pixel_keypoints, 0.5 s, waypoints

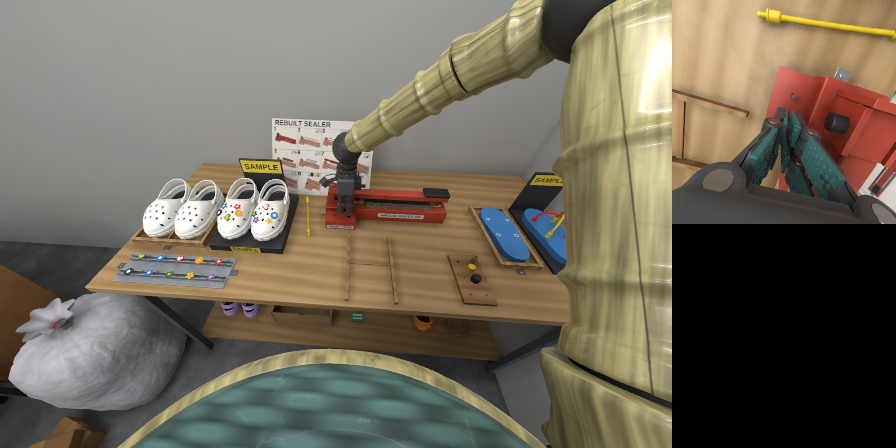R 33 -54 803, 0 71 71, 7 -71 71, 5. Base. Camera 609, 0 -70 -71

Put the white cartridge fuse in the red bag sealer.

R509439511508482515508478505 B500500500
